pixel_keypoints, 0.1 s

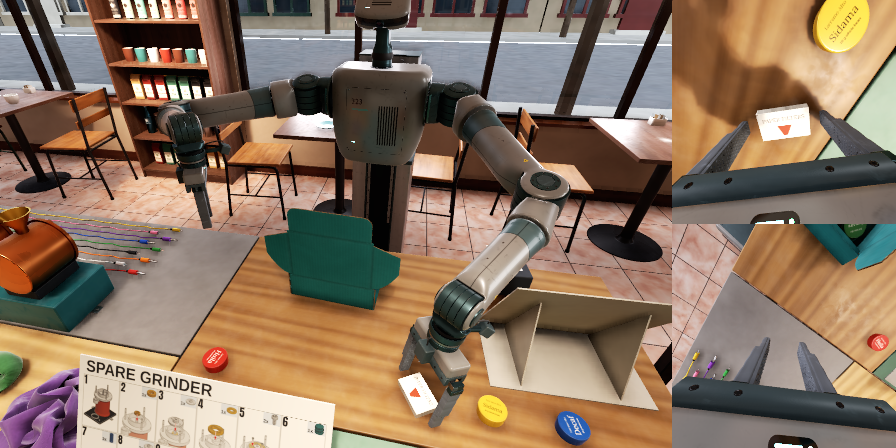R -364 -16 1008, 1 83 55, 27 53 -80, 49. L 182 366 779, -16 85 51, 31 53 -79, 123. Base. Camera 756, -1 -83 -56

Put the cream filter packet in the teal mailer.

R362433500 L598694501599795500567708501 B500500500
